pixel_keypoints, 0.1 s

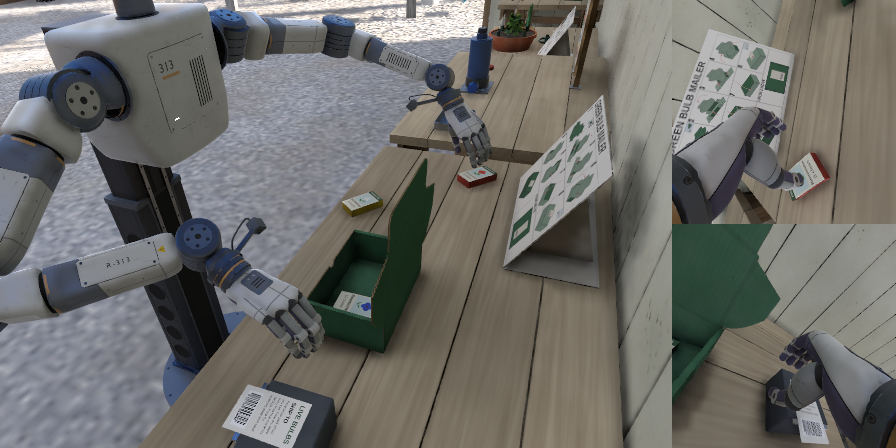R -55 184 716, 40 85 33, 73 -8 -68, 46, tips 15 16 124, 21 77 125, 4 77 125, -13 78 121, -27 80 110. L 361 -189 1226, 32 72 62, -31 -54 78, 75, tips 15 -2 125, 21 -92 126, 4 -92 125, -13 -93 122, -28 -94 107. Base. Camera 688, -7 -81 -58

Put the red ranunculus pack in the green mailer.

R432578500453665498478671502t500501500i500500500l500500500 L633336526631380522649399530t500500500i500500500m500500501r500500500l500500500 B500500500
